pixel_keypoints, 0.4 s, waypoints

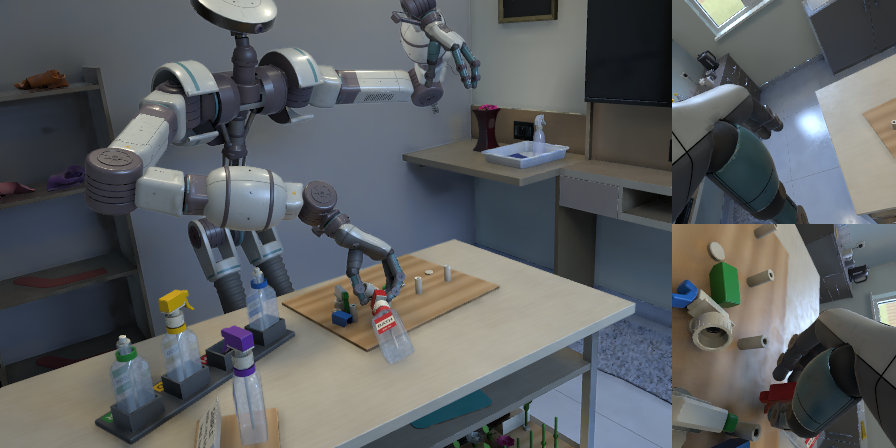R 89 161 1386, 9 95 -29, 99 -7 8, 30, tips 21 32 153, 34 80 154, 10 84 155. L 316 -399 1731, 9 95 31, -68 -17 72, 119, tips 21 14 152, 30 -130 154, 6 -130 154. Base. Camera 656, -9 -95 -31

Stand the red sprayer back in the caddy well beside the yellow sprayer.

R533537513527609495552607497t500500500i500499500m500499500 L609221500
